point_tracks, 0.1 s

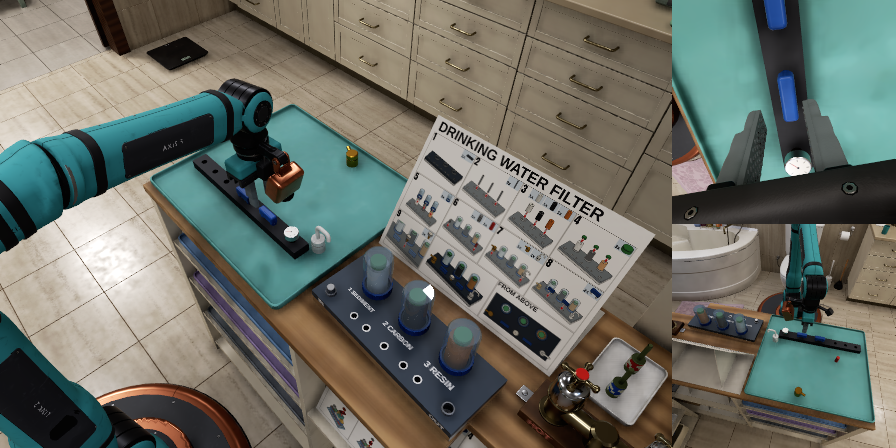R -158 -60 1065, 3 68 73, 68 -55 48, 32. Camera 844, -3 -67 -74
0: (251.9, 150.6, 0.977)
1: (251.4, 201.3, 1.052)
2: (269.7, 188.6, 1.077)

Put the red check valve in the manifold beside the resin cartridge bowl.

0: (244.8, 128.6, 1.032)
1: (244.5, 178.0, 1.108)
2: (262.1, 166.4, 1.133)
